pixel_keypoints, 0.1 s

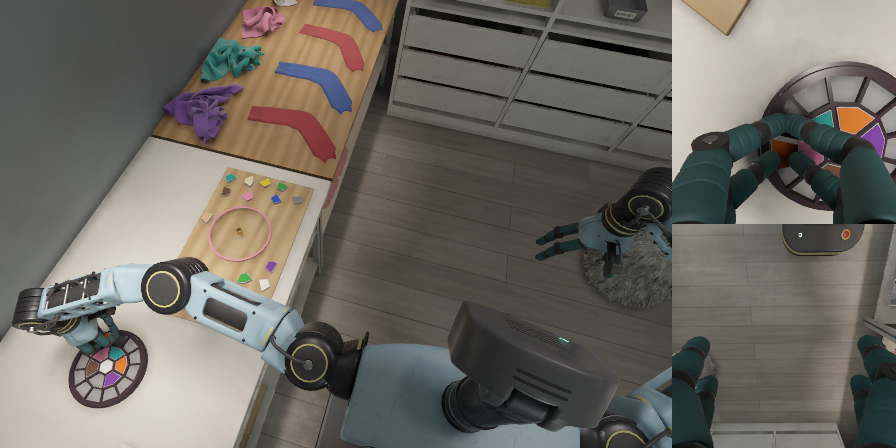R 489 67 783, -2 51 86, -96 -25 12, 112, tips 19 -66 131, 19 66 131, -19 66 131, -19 -66 131. L -559 271 934, 9 48 87, 36 80 -48, 0, tips 19 6 128, 19 -4 128, -19 -11 131, -19 12 130. Base. Camera 1791, 2 -50 -86

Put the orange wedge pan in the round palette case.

R774504501 L239648513272671512272660512t500484491i500524484m500531480r500469481
